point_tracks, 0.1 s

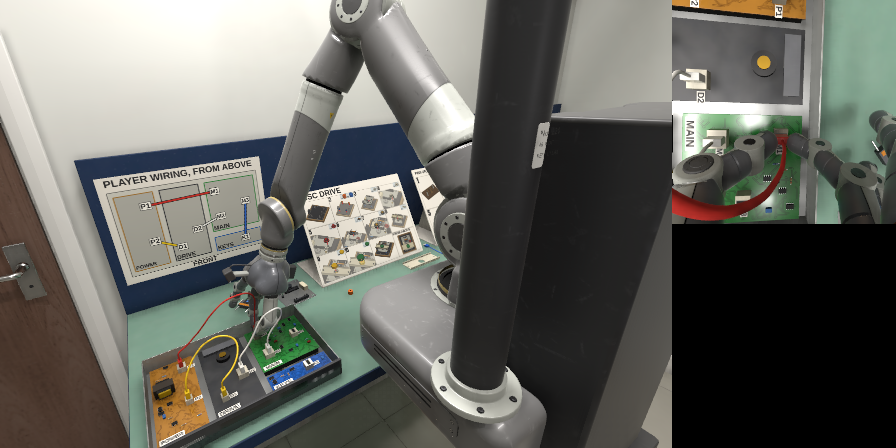R -187 233 785, -26 92 30, -51 -39 77, 8, tips 0 -19 175, 30 94 176, 0 13 178, -30 94 177. Base. Camera 1380, -5 -93 -37
0: (266.1, 277.5, 0.749)
1: (257.8, 325.4, 0.774)
2: (254.0, 317.9, 0.795)
3: (0.000, -0.019, 0.175)
4: (0.030, 0.094, 0.176)
5: (0.000, 0.013, 0.178)
6: (-0.030, 0.094, 0.177)
base: (0.000, 0.000, 0.000)

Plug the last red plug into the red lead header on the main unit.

0: (266.2, 279.3, 0.751)
1: (257.5, 326.0, 0.778)
2: (254.7, 320.7, 0.794)
3: (0.000, -0.005, 0.170)
4: (0.030, 0.094, 0.177)
5: (0.000, -0.011, 0.167)
